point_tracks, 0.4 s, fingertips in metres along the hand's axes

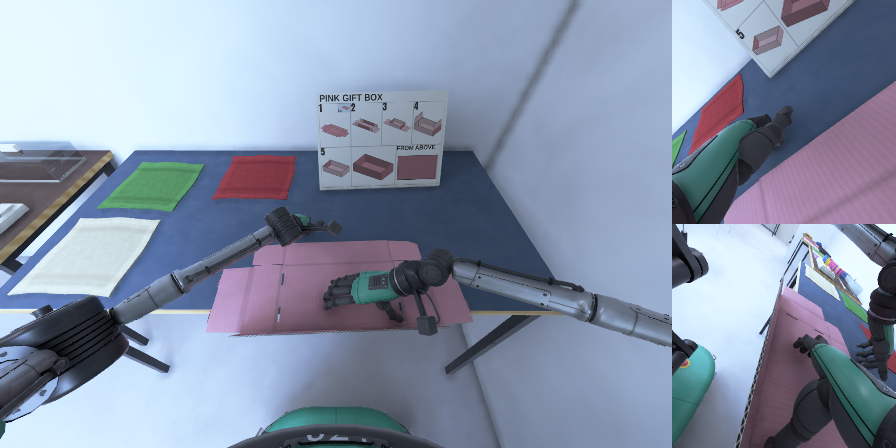R 60 207 580, -8 71 70, -98 -17 7, 96, tips 15 -36 106, 21 130 107, 4 131 108, -13 130 105, -31 125 84. L -91 59 714, -1 67 74, 1 74 -67, 0, tips 64 -96 79, 23 -80 105, 5 -84 111, -13 -78 105, -32 -69 91. Base. Head 0 44. Camera 575, 0 -67 -74
0: (370.1, 284.9, 0.497)
1: (386.3, 318.2, 0.576)
2: (336.2, 308.5, 0.584)
3 thumb: (0.015, -0.036, 0.106)
4 index: (0.021, 0.130, 0.107)
5 middle: (0.004, 0.131, 0.108)
6 ring: (-0.013, 0.130, 0.105)
7 little: (-0.031, 0.125, 0.084)
10: (298.6, 214.2, 0.626)
11: (302.5, 246.7, 0.708)
12: (303.0, 241.1, 0.721)
13 thumb: (0.064, -0.096, 0.079)
14 index: (0.023, -0.080, 0.105)
15 middle: (0.005, -0.084, 0.111)
16 ring: (-0.013, -0.078, 0.105)
17 little: (-0.032, -0.069, 0.091)
base: (0.000, 0.000, 0.000)
head: (0.000, 0.769)

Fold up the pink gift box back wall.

0: (369.9, 285.9, 0.500)
1: (386.0, 318.9, 0.580)
2: (336.2, 309.2, 0.587)
10: (298.6, 214.2, 0.626)
11: (302.5, 246.8, 0.708)
12: (303.1, 241.1, 0.721)
13 thumb: (0.065, -0.096, 0.079)
14 index: (0.023, -0.081, 0.105)
16 ring: (-0.014, -0.079, 0.106)
head: (0.003, 0.767)
